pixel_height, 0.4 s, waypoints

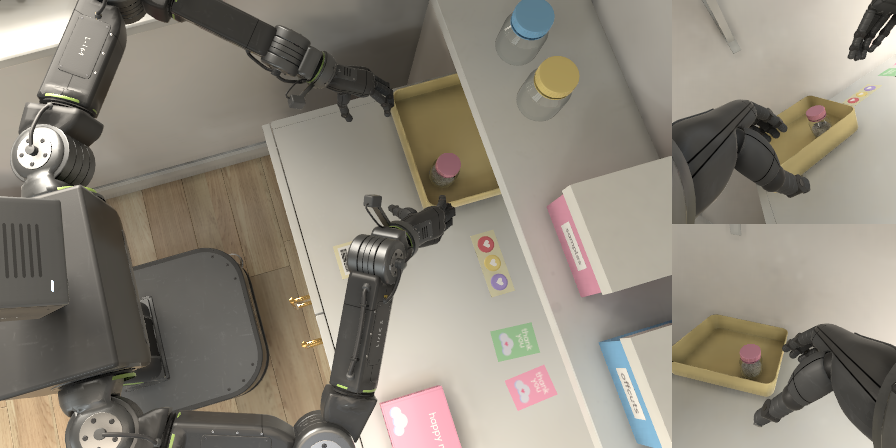R 148 1029 270, -6 84 54, 99 -2 14, 77, tips 12 -6 105, 18 84 106, 3 84 106, -11 85 103, -23 83 88. L 63 1060 456, 31 90 -31, -95 31 -7, 61, tips 12 -2 104, 18 -76 105, 3 -76 105, -11 -77 102, -23 -78 91. Camera 1203, 0 97 22, 100 0 0

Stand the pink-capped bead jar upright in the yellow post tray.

done
